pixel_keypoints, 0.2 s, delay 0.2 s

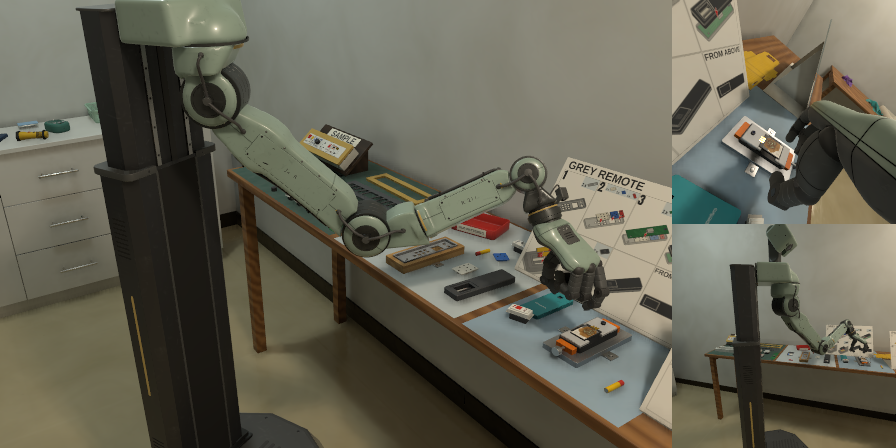R 468 150 1238, 2 91 41, 53 33 -78, 37, tips 20 18 136, 20 94 138, 8 53 89, -13 49 80. Base. Camera 737, -3 -92 -40

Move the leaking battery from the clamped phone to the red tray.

R742535490721605493747627488t500500500i500500500m500500500r500499499 B500500500
